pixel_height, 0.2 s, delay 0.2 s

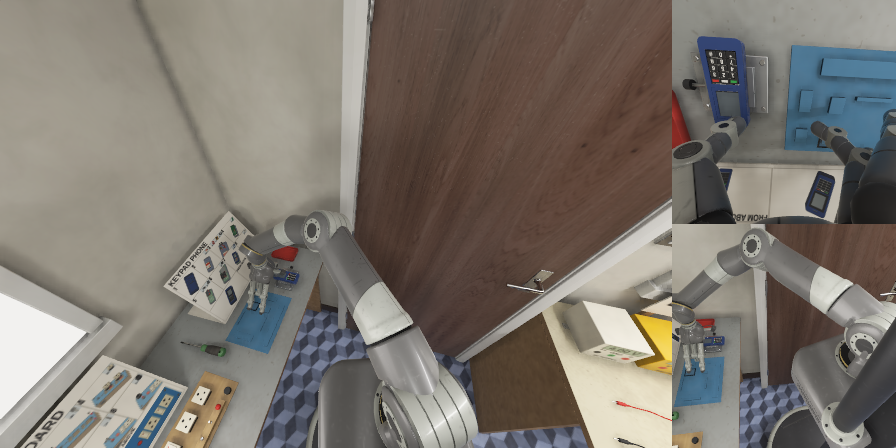R -308 934 526, 0 100 0, -25 0 -97, 89, tips 0 -65 176, 30 125 157, 0 47 177, -30 119 162. Base. Camera 1000, 0 71 70, 100 0 0

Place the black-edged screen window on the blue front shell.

R262290060499500500470t500515500i500500500m500485483r500506494 B500500500
